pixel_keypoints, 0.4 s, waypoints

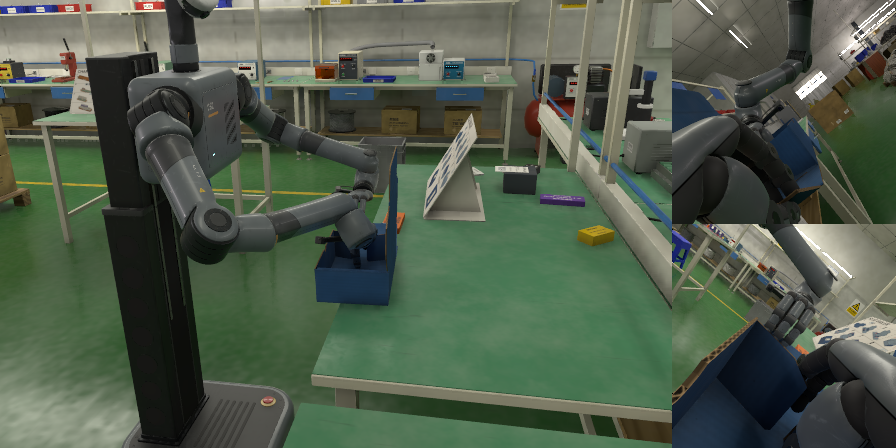R 62 79 1499, 9 72 69, 15 -70 70, 47, tips 18 18 124, 27 81 125, 6 81 125, -16 81 121. L 45 7 1678, -9 95 -30, 18 31 93, 1, tips 17 -39 121, 24 -56 123, 6 -57 123, -13 -54 120. Base. Camera 1413, -2 -94 -35

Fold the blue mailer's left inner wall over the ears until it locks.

R519498501520565497524530505t498482499i500500500m500500500r500500500 L512417444511480462511480467t502482493i499512495m500507496r501504498 B500500500
